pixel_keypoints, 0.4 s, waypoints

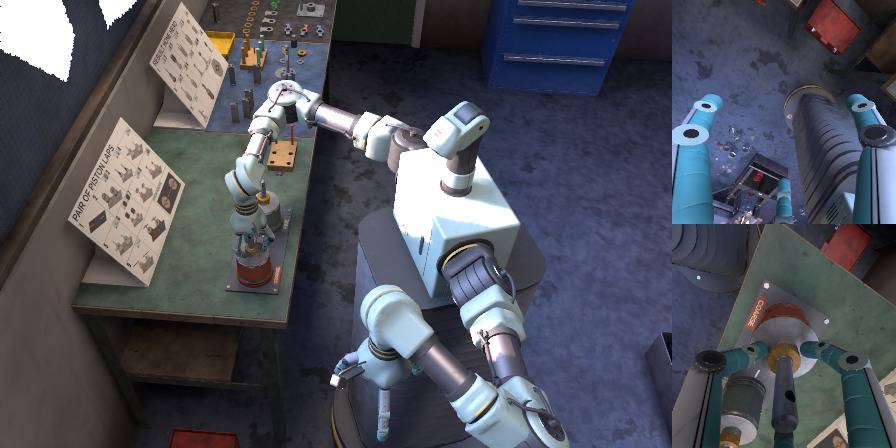R -231 62 1663, -2 69 72, -100 -8 5, 44, tips 0 -30 146, 26 15 146, -26 15 147. L 79 299 1095, -2 68 73, -87 -37 32, 142, tips 0 82 147, 71 -41 147, -71 -41 147. Base. Camera 1390, 2 -68 -73

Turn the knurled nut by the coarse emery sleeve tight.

R412487500425522512406544487t500500500i500500500m500500500 L548695499504715500583778500 B500500500
